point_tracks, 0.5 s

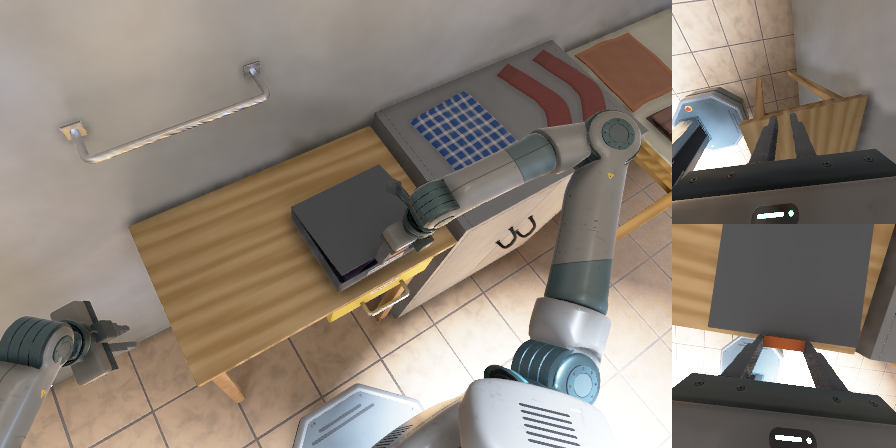R 138 61 1034, -14 37 92, 84 -44 31, 74. L -415 225 872, 0 22 98, -49 -85 19, 24. Base. Camera 1054, 9 -46 -89
0: (409.7, 231.0, 0.924)
1: (377.9, 258.8, 1.019)
2: (410.3, 240.3, 1.048)
10: (90.4, 340.2, 0.755)
11: (119.1, 327.7, 0.877)
12: (127.9, 347.7, 0.868)
base: (0.000, 0.000, 0.000)

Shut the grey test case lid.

0: (406.7, 241.1, 0.960)
1: (377.6, 268.0, 1.055)
2: (407.5, 250.7, 1.083)
10: (90.4, 340.2, 0.755)
11: (119.1, 327.7, 0.876)
12: (127.9, 347.7, 0.868)
